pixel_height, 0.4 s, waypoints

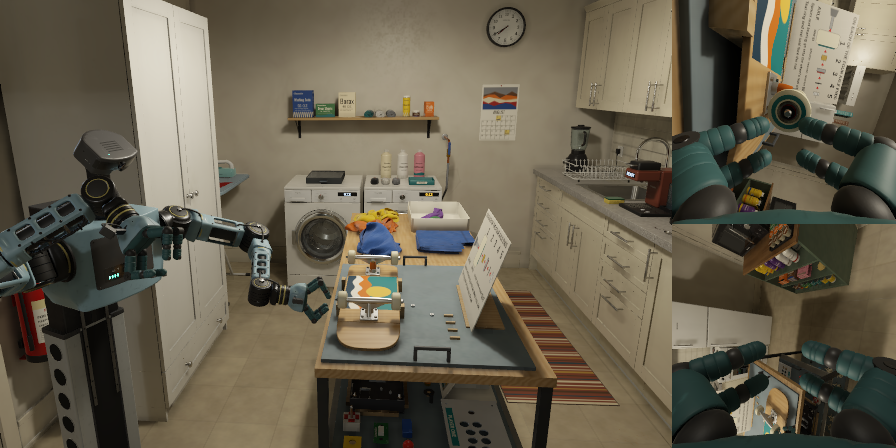R -333 346 928, 70 61 -37, -67 74 -5, 30, tips 19 -23 109, 19 23 109, -19 23 109, -19 -23 109. L -19 630 1403, 98 20 10, 18 -97 14, 24, tips 19 20 109, 19 -20 109, -19 -20 109, -19 20 109. Base. Camera 738, 0 26 96, 100 1 0

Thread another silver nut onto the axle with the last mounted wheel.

R169269392500500500501t500500500i500500500m500500501r500500500 L331298118428462531501t500500500i500500500m500500500r500500500 B500500500
